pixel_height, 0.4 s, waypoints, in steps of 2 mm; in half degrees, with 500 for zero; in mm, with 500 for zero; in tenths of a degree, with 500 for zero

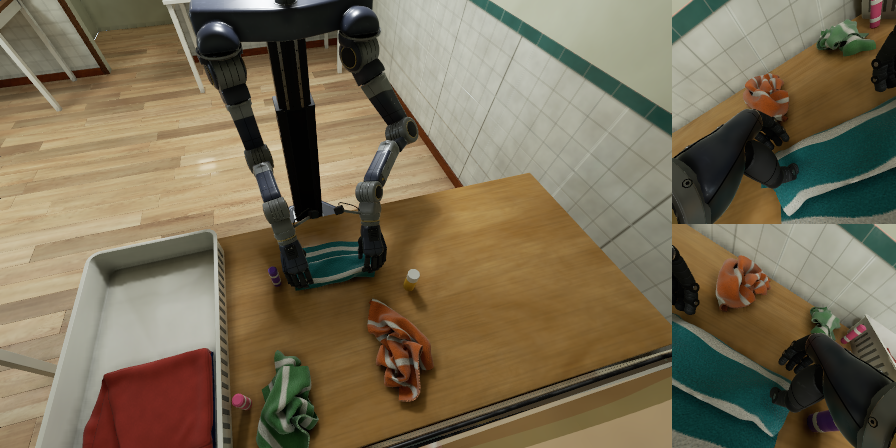R -102 874 443, 19 98 -5, 25 -10 -96, 37, tips 15 21 124, 21 73 125, 4 72 125, -13 73 122, -28 75 109. L 82 875 488, -14 98 -14, -26 10 96, 37, tips 16 -20 124, 21 -72 125, 4 -73 125, -12 -72 121, -27 -76 109. Base. Camera 1733, -1 80 59, 100 1 0

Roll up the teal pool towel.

R304262428506500502493t500506500i500497500m500497500r500499500l500499500 L359251428505501501492t500494499i500503500m500503500r500506500l500508500 B500500500
